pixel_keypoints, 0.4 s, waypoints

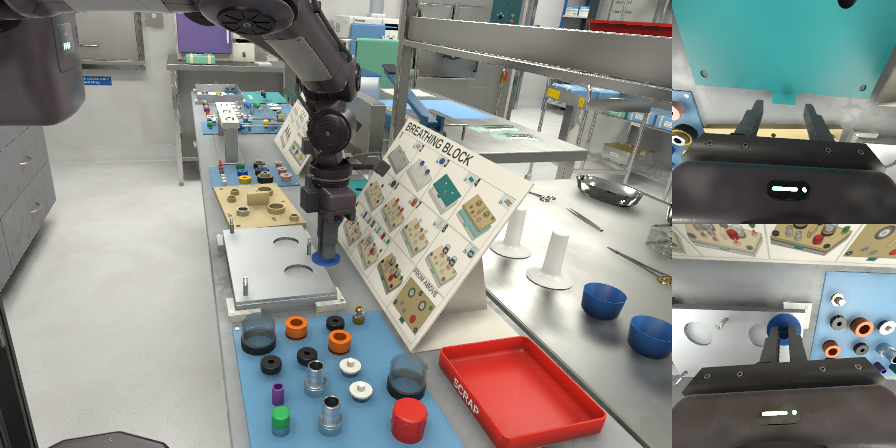R -16 43 841, -5 92 40, 39 39 -83, 12. L -43 -103 1232, -6 91 40, 28 40 -87, 56. Base. Camera 1321, 6 -91 -40

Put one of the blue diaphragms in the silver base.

R454386637451472622455478637 L484367500 B500500500
